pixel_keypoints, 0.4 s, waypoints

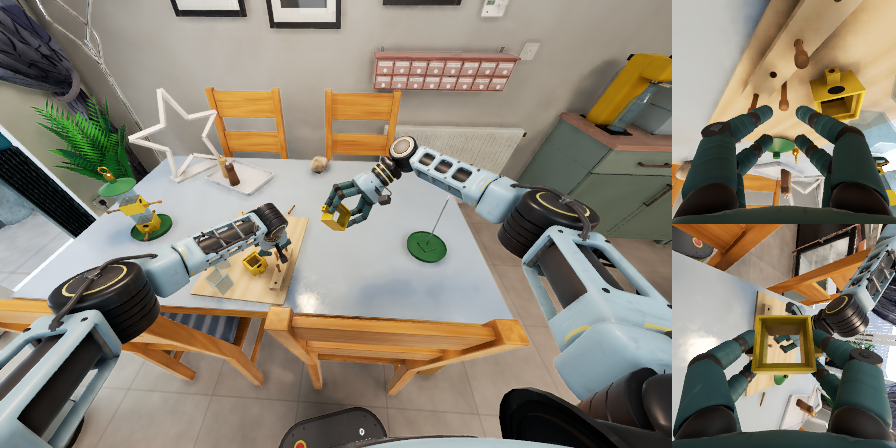R 9 -29 600, -74 64 23, -62 -50 -60, 51, tips 19 -34 131, 19 33 131, -19 33 131, -19 -34 131. L -210 73 749, -22 37 90, -85 38 -36, 23, tips 19 20 131, 19 -19 131, -19 -20 131, -19 20 131. Base. Head -11 46. Camera 682, 0 -69 -72

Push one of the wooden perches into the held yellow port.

R537437501508490493496473508t500520496i500467488m500467489r500532490 L436519521430540515445530520t500500500i500499500m500501500r500500500 B500500500
